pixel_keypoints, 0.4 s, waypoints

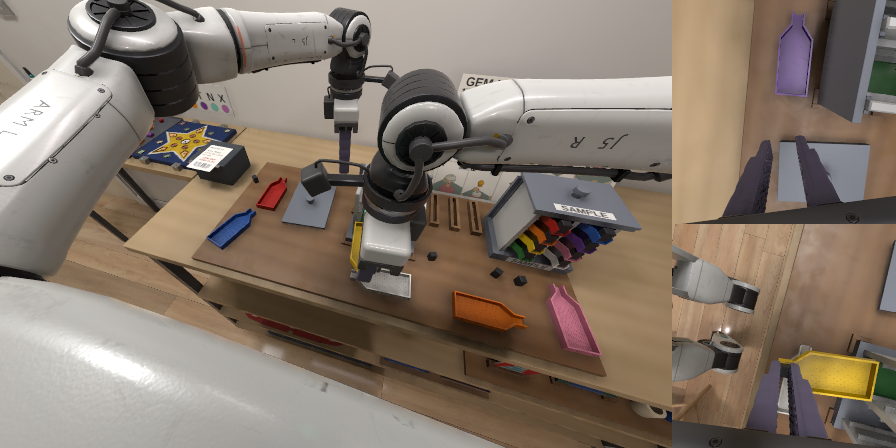R 49 79 382, -7 62 78, 16 -77 62, 11. L 21 -155 576, 0 63 78, -1 78 -63, 30. Base. Camera 1262, 0 -63 -78

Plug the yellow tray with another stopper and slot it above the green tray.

R547492528530565528531550511 L508339500 B500500500
